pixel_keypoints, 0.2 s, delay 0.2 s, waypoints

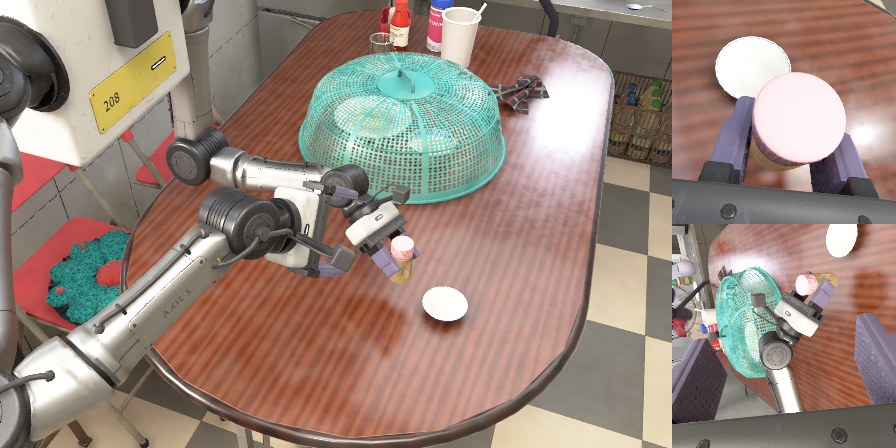R -1 9 880, 65 6 76, -18 98 7, 94. L 118 68 1171, 59 80 -8, -71 47 -53, 41. Base. Camera 925, 1 -74 -67

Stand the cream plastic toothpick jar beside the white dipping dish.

R436500500506448501491569501 L539481493568570495587550491 B501500500
